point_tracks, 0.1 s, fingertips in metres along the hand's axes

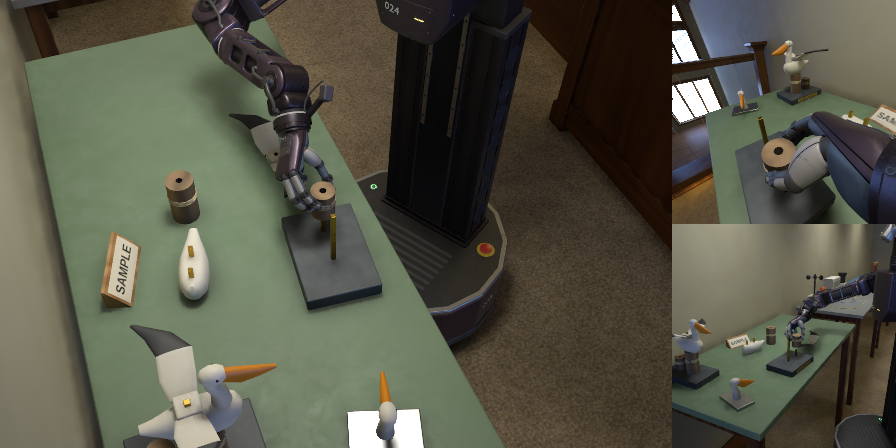R -23 -48 1294, 60 75 28, -53 64 -55, 34, tips 13 16 104, 20 63 105, 5 64 105, -8 36 47, -18 35 43. Base. Camera 1875, 0 -64 -76
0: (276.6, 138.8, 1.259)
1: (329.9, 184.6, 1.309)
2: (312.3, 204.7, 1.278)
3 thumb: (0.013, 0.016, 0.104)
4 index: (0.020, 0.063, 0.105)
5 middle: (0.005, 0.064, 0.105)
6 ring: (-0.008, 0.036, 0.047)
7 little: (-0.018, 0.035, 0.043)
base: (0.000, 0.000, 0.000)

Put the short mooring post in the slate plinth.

0: (277.0, 140.7, 1.262)
1: (327.8, 189.0, 1.307)
2: (315.0, 203.7, 1.285)
3 thumb: (0.015, 0.039, 0.098)
4 index: (0.019, 0.052, 0.103)
5 middle: (0.005, 0.052, 0.102)
6 ring: (-0.009, 0.035, 0.047)
